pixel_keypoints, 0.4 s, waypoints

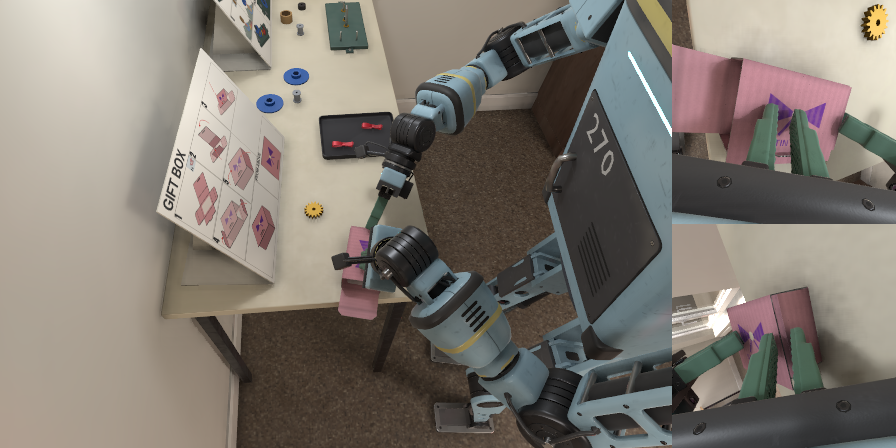R 77 0 891, -39 91 14, 10 -11 99, 14. L 60 72 829, -22 12 97, 15 -98 15, 13. Base. Camera 1574, 1 -55 -83

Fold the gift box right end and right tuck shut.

R558423497535502500535500493 L550552506530540506528569505 B500500500
